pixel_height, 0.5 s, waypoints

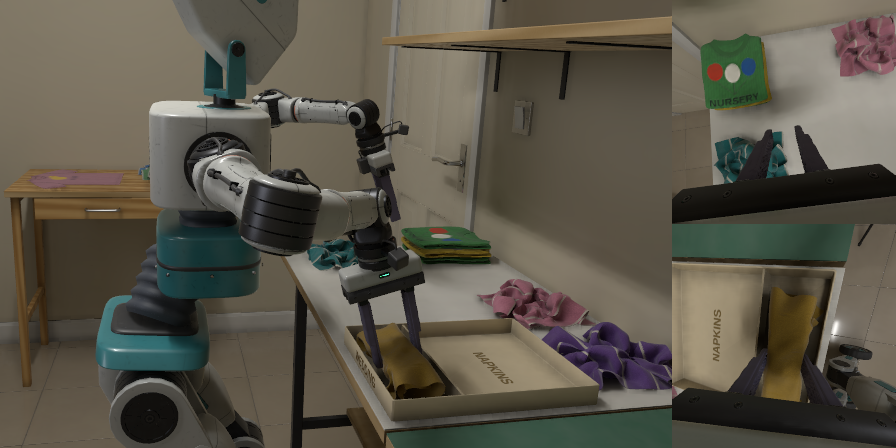R 125 473 1065, 25 97 6, -94 26 -22, 58. L 156 363 1658, 33 94 7, 22 0 -98, 40. Base. Camera 513, 1 23 97, 100 -5 0

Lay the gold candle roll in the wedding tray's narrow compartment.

R392357032496500519490 L391213149 B500500500
